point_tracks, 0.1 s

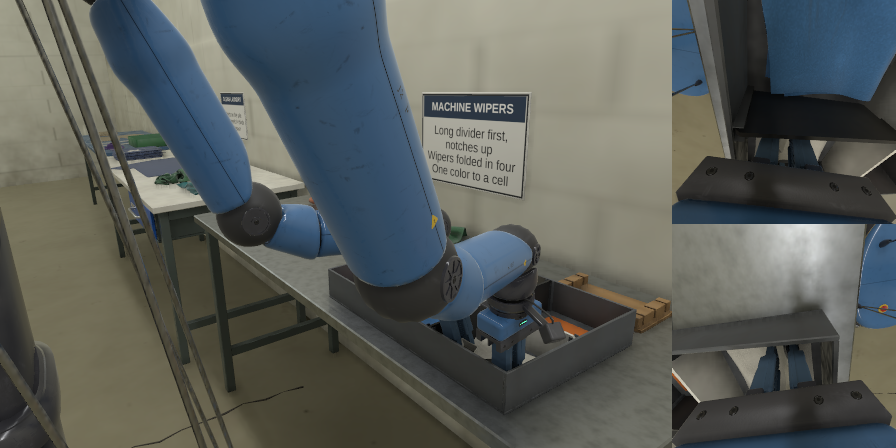R 283 238 802, 13 90 41, -84 32 -45, 17. L 228 216 888, 29 95 15, 83 -32 45, 17. Base. Camera 512, -5 -96 -29
0: (508.8, 307.1, 0.752)
1: (514.7, 362.7, 0.810)
2: (499.6, 372.9, 0.793)
10: (443.5, 280.2, 0.871)
11: (467.5, 337.1, 0.897)
12: (452.9, 345.9, 0.880)
base: (0.000, 0.000, 0.000)

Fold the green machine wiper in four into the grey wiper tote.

0: (508.8, 306.3, 0.752)
1: (514.8, 362.0, 0.809)
2: (499.6, 372.1, 0.793)
10: (443.2, 279.6, 0.871)
11: (467.3, 336.5, 0.896)
12: (452.6, 345.3, 0.880)
